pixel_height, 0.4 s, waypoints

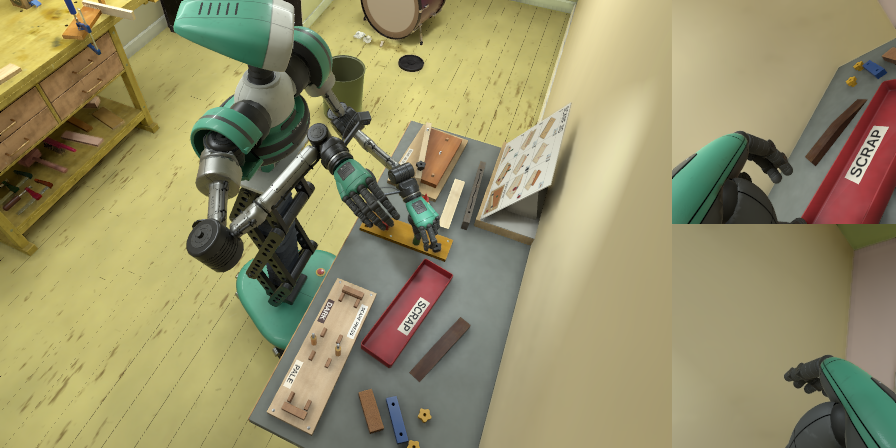R 112 764 599, 68 57 -47, -1 -63 -78, 96, tips 15 -12 123, 21 106 124, 4 106 125, -13 107 122, -28 104 102. L 274 1203 818, 24 93 -28, -37 36 86, 44, tips 15 -17 124, 24 -77 125, 6 -76 125, -10 -40 66, -21 -39 59. Base. Camera 1375, 0 81 59, 100 0 0

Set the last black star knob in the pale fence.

R388209610 L422241172500500500499t500500500i500500500m500499500r500500500l500500500 B518547499
